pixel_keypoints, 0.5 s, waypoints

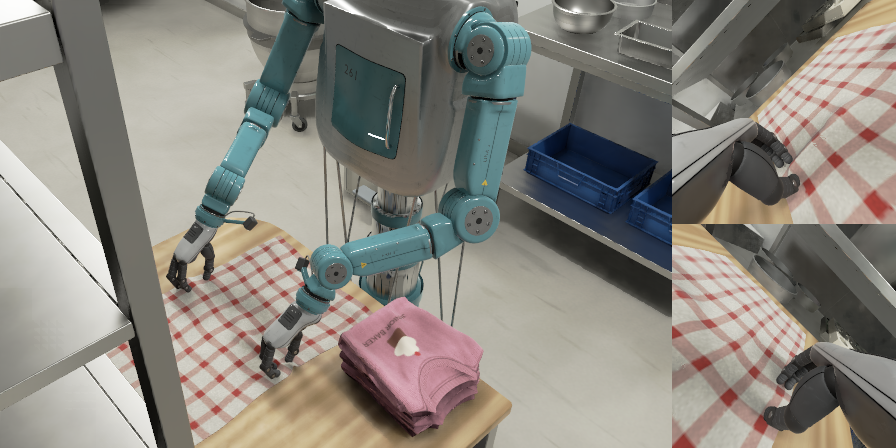R -305 123 1505, -2 79 61, -74 40 -54, 36, tips 15 22 124, 21 71 125, 4 74 125. L -102 266 1329, -3 79 61, 75 -39 54, 20, tips 16 -32 122, 21 -65 124, 4 -70 124. Base. Camera 1848, 0 -78 -62

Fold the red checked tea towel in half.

R354520502370577501350592503t500504500i500497499m500498500 L445640502456697503438715501t500506501i500497500m500501500 B500500500
